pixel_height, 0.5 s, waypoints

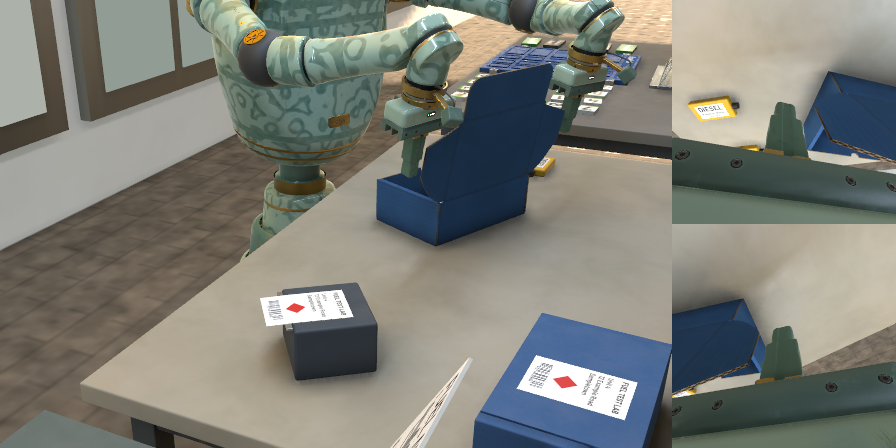R 118 414 1187, -10 98 18, -78 4 -62, 0. L 445 424 1470, -15 98 12, -78 -4 -63, 0. Base. Camera 589, 0 40 92, 100 0 0

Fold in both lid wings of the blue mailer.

R409167175500500500501 L571121175503500501500 B500500500
